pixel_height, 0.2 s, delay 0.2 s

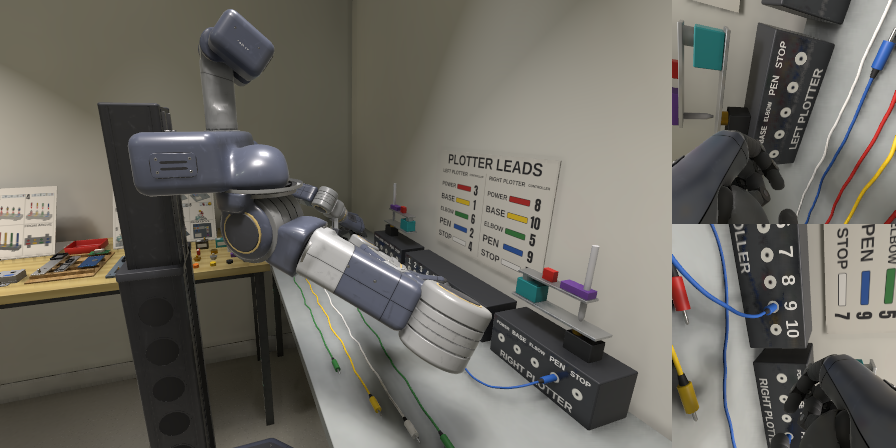R 226 401 632, 44 71 -55, 83 -9 55, 10, tips 17 29 107, 17 65 108, 7 44 74, -10 40 66, -21 39 60. L 48 390 1175, -14 80 59, -98 -4 -18, 10, tips 18 -29 106, 18 -64 108, 7 -44 74, -10 -40 66, -21 -39 60. Base. Camera 486, 0 27 96, 100 1 0

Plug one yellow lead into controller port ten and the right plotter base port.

R437327074502517506501t500500500i500500500m500500500l500500500 L344240081506491496501t500500500i500500500m500500500r500500500l500501500 B500500500
